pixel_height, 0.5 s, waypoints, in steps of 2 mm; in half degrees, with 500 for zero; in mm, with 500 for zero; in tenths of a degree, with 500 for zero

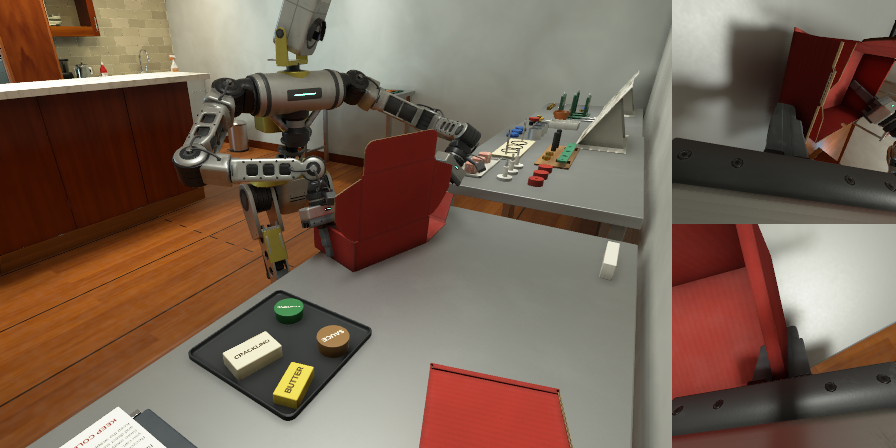R -15 480 890, 21 93 -30, -81 0 -59, 9. L 272 418 1093, -52 75 -40, -62 -66 -43, 0. Base. Camera 1301, -1 42 91, 100 1 0

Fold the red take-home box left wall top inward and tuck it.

R333250409500500499491 L416193453524496449500 B500500500
